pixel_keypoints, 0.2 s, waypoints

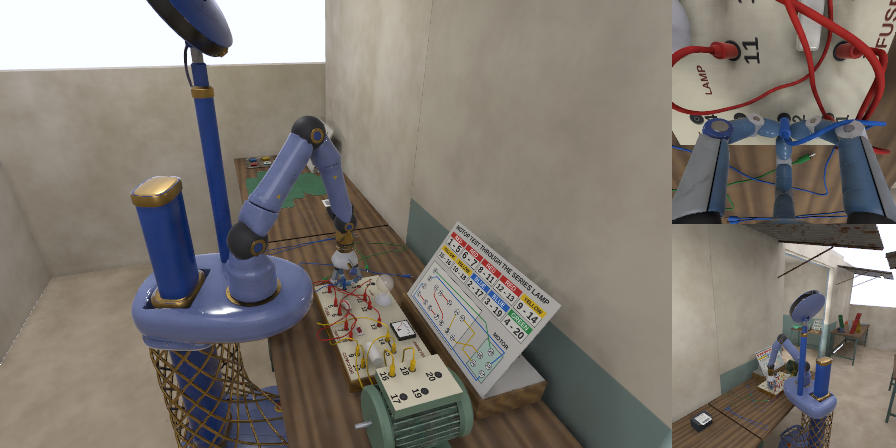R 29 215 1357, -1 88 48, -97 -12 20, 7, tips 0 -13 134, 10 10 133, -7 4 130. Base. Camera 909, 1 -88 -48

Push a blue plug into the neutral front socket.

R509543493514587493502584495t500494499i507500499m491505502 B500500500
